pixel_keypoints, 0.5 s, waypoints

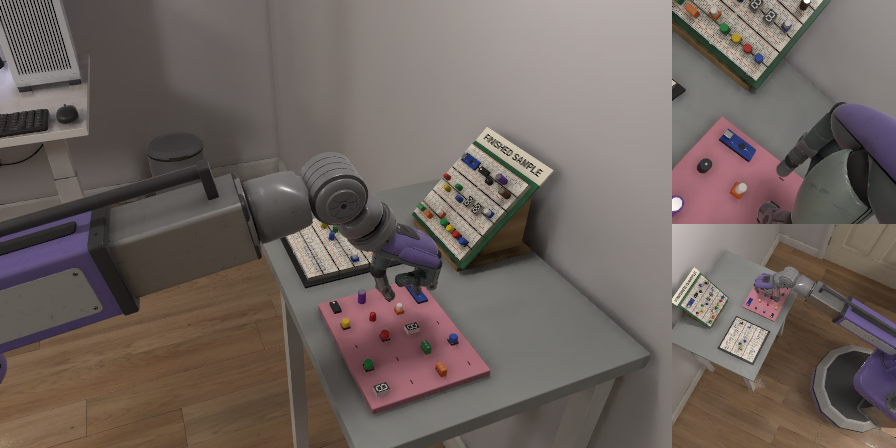R 97 94 767, 1 83 56, 93 -21 29, 11, tips 15 27 122, 16 69 123, 6 36 87, -9 32 78, -18 32 71. Camera 1379, -1 -83 -56

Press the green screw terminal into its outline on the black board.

R597555444578663448601652450t500501500i500501500m500500500r500500500l501501500
